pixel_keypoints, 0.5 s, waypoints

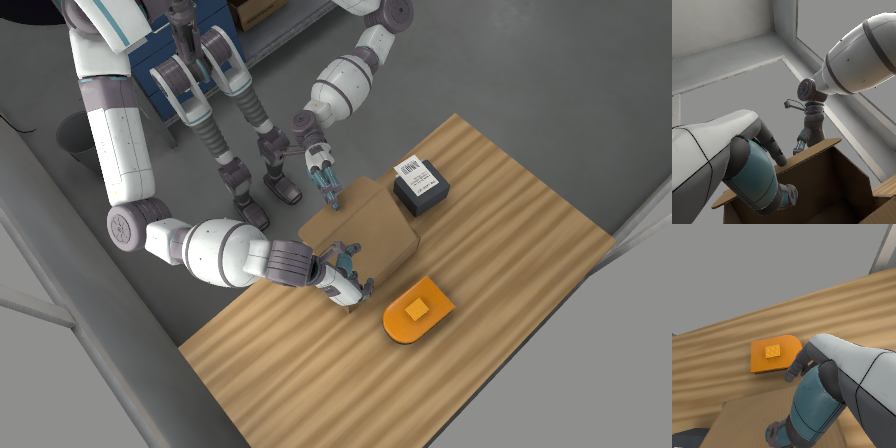R 63 102 1128, 43 -35 83, 36 91 19, 46, tips 21 13 153, 21 103 155, 9 54 93. L -6 -51 1200, 38 93 2, -11 2 99, 18, tips 21 -32 153, 23 -85 155, 9 -55 93. Base. Camera 1287, -5 -39 -92

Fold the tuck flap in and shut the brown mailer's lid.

R544617561543554548552580559t500501500i500500499m500501500 L479403500496469497498468503t500499500i500502500m500500500 B500500500
